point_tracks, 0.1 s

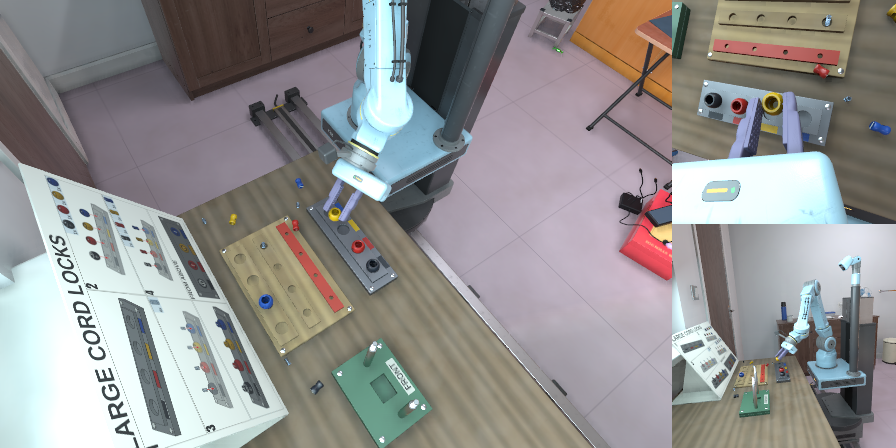R -8 -33 759, -48 86 18, -80 -52 30, 24. Base. Camera 695, 4 -53 -85
0: (363.0, 147.7, 0.737)
1: (340.6, 211.4, 0.752)
2: (321.5, 199.4, 0.765)
base: (0.000, 0.000, 0.000)

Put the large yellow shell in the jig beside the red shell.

0: (367.0, 152.9, 0.746)
1: (347.1, 216.1, 0.761)
2: (331.2, 207.9, 0.770)
